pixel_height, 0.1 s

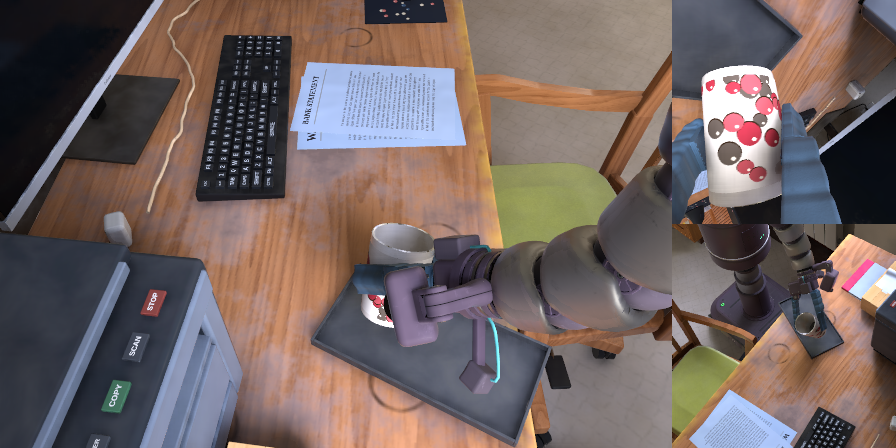R 19 581 384, -60 65 48, -80 -41 -45, 78. Camera 688, -3 78 63, 100 3 0

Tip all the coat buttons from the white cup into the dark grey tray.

R367277107496505503491
